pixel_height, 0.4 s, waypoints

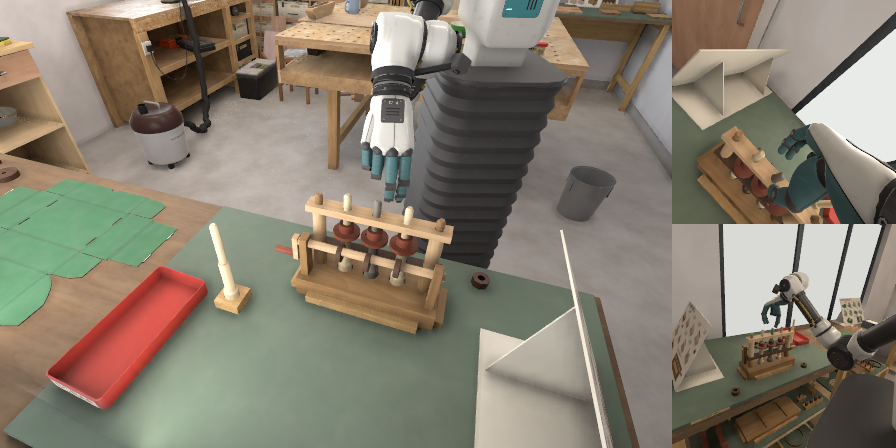R 99 332 497, 1 100 0, -10 0 -99, 44, tips 15 17 124, 24 76 125, 6 76 126, -10 40 66, -21 39 60. Base. Camera 607, 0 65 76, 100 -1 0

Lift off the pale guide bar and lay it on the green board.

R378197247500528501500t500500500i500500500m500500500r500500500l500500500 B500500500
